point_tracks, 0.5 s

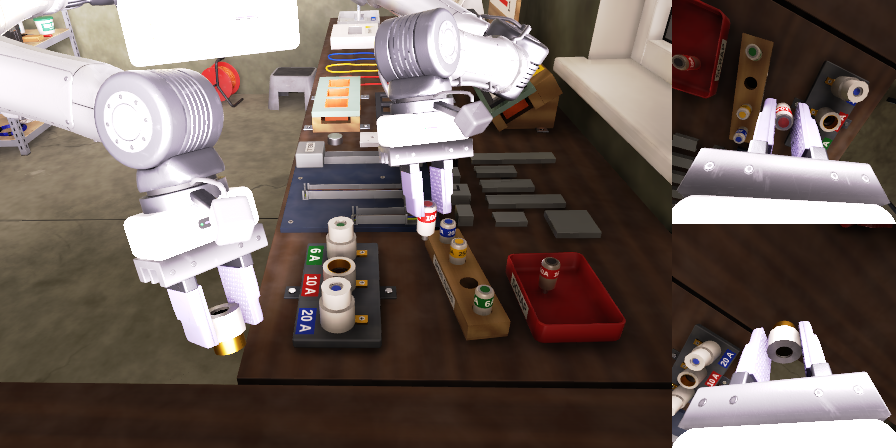R -97 80 452, 23 95 20, -72 31 -62, 34. L 107 -25 616, 10 97 20, -98 13 -14, 20. Base. Camera 454, -4 -84 -53
0: (180.5, 181.2, 0.427)
1: (247.8, 304.4, 0.468)
2: (193.4, 331.1, 0.435)
10: (419.9, 96.3, 0.592)
11: (410.2, 204.0, 0.613)
12: (443.6, 199.7, 0.619)
base: (0.000, 0.000, 0.000)

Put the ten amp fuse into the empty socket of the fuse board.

0: (180.1, 181.0, 0.427)
1: (231.2, 312.2, 0.458)
2: (211.1, 322.1, 0.446)
10: (338.6, 103.1, 0.606)
11: (327.6, 207.1, 0.630)
12: (357.5, 205.9, 0.629)
